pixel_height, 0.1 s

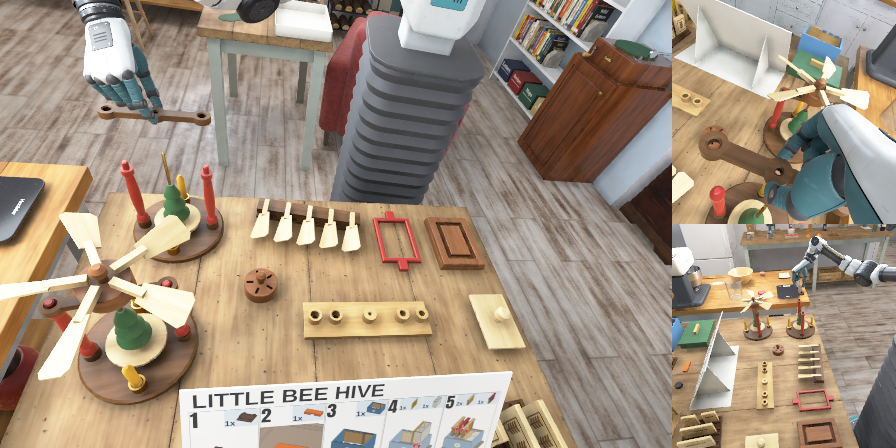R -251 378 553, 34 94 5, 13 0 -99, 13, tips 15 28 124, 15 67 125, 6 45 63, -10 43 56, -22 42 50. Base. Camera 714, 12 74 66, 99 -17 0

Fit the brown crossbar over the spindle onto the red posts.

R153109336500500500487t501509498i501491498m500500500r500499501l500500500 B500502493
